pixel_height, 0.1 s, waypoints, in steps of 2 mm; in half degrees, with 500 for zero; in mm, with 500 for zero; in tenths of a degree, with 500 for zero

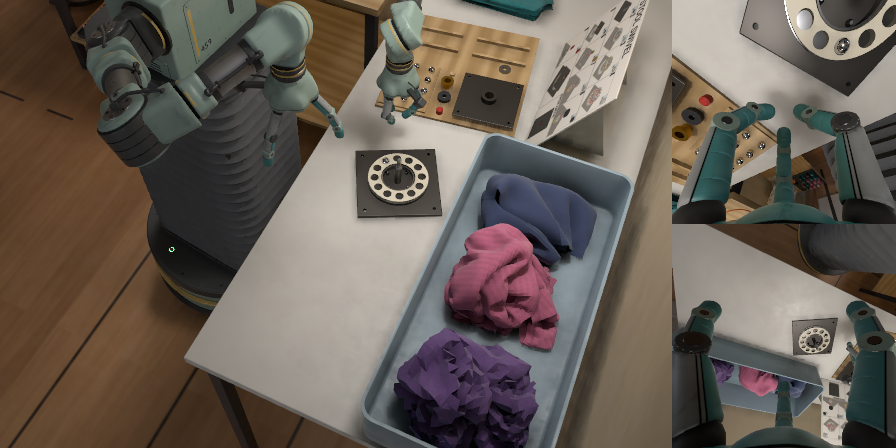R -97 994 863, 0 100 0, 55 0 83, 142, tips 0 -82 147, 71 41 147, -71 41 147. L 114 1247 1131, 1 100 0, -52 0 -85, 26, tips 0 21 147, 18 -10 147, -18 -11 147. Base. Camera 2110, -2 83 55, 100 2 0

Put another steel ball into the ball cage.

R294129558500500500500 L403087424501527500499t500500500i499500500m501500500 B500500500
